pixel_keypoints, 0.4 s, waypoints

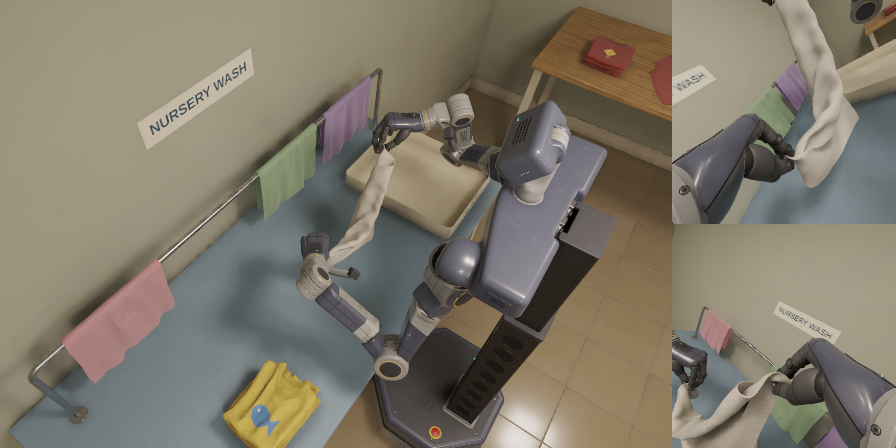R 119 -212 1352, -57 64 52, -82 -43 -37, 0, tips 15 35 126, 24 48 125, 8 50 127, -10 43 56, -22 41 51. L -43 78 1416, -2 22 98, -1 98 -22, 0, tips 14 -37 125, 25 -47 125, 9 -50 127, -10 -43 56, -22 -42 51. Base. Camera 2218, 3 -61 -79

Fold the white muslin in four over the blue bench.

R568327454539374463534369460t502525491i497491496m497488494r500500500l500500500 L498519554t503480493i497507497m497509495r500500500l501501501 B500500500
